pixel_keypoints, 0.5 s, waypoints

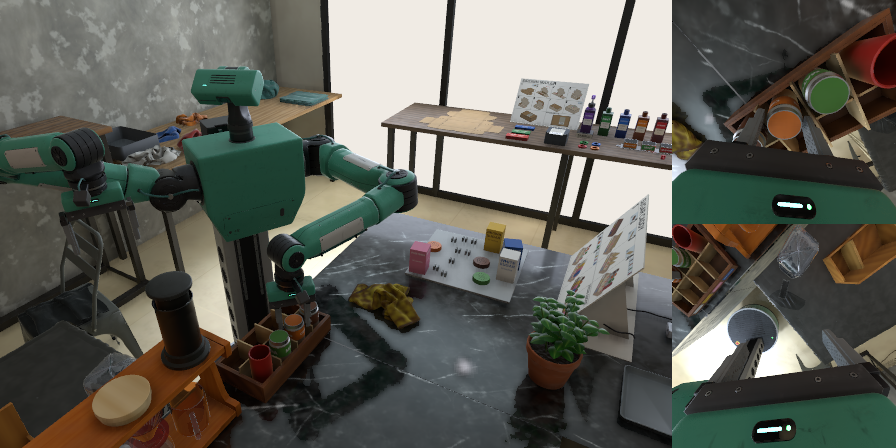R -496 36 1004, 3 87 49, -87 26 -41, 110. L -104 246 1153, 3 87 49, -97 14 -19, 56. Base. Camera 863, -3 -87 -49

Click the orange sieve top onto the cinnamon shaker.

R256448500303511500239536500 L473545519460609515492597521 B500500500
